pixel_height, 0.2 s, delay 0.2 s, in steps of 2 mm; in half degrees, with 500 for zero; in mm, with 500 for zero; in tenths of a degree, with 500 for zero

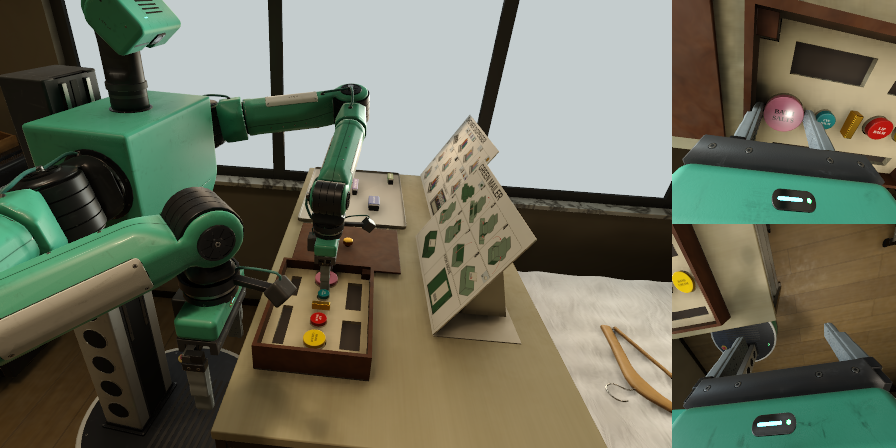R -134 436 386, 0 100 0, -10 0 -100, 110. L 4 593 790, 0 100 0, -10 0 -100, 57. Base. Camera 1469, 2 49 87, 100 -4 0

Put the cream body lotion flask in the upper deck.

R220360516500500500500 L325259455500505500500 B500500500
